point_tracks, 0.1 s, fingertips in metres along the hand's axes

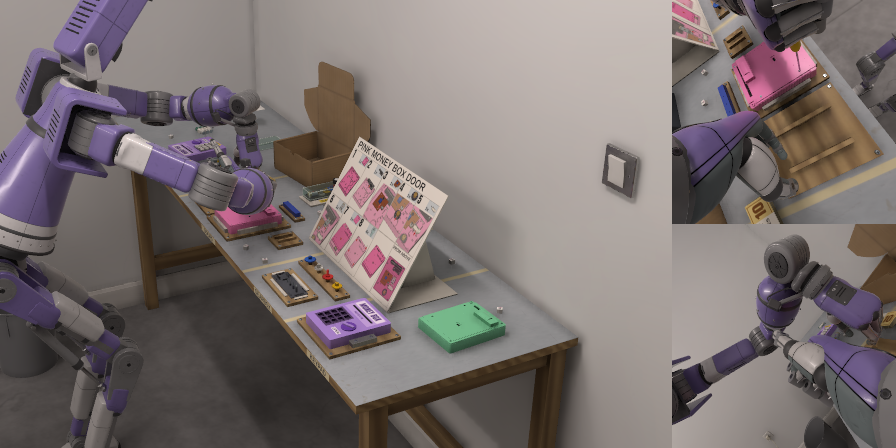R -375 -156 2524, -99 -3 11, 11 -49 86, 0, tips 66 95 80, 23 44 59, 5 42 51, -12 42 49. L -279 -145 2711, -30 52 80, -43 -82 38, 18, tips 15 -24 124, 15 -70 125, 7 -43 74, -10 -40 66. Base. Camera 1122, 0 -90 -44
0: (239.7, 166.4, 2.511)
1: (195.0, 166.9, 2.515)
2: (196.7, 163.6, 2.533)
3 thumb: (0.066, 0.095, 0.080)
4 index: (0.023, 0.044, 0.059)
5 middle: (0.005, 0.042, 0.051)
6 ring: (-0.012, 0.042, 0.049)
10: (247.8, 148.6, 2.615)
11: (236.1, 167.7, 2.718)
12: (241.2, 178.1, 2.704)
13 thumb: (0.015, -0.024, 0.124)
14 index: (0.015, -0.070, 0.125)
15 middle: (0.007, -0.043, 0.074)
16 ring: (-0.010, -0.040, 0.066)
base: (0.000, 0.000, 0.000)

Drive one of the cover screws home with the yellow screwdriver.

0: (238.7, 170.5, 2.509)
1: (195.3, 168.4, 2.526)
2: (197.9, 165.3, 2.543)
3 thumb: (0.065, 0.095, 0.080)
4 index: (0.023, 0.048, 0.056)
5 middle: (0.005, 0.047, 0.052)
6 ring: (-0.013, 0.044, 0.047)
10: (248.0, 148.7, 2.615)
11: (236.2, 167.7, 2.718)
12: (241.3, 178.2, 2.704)
14 index: (0.015, -0.069, 0.125)
15 middle: (0.007, -0.043, 0.075)
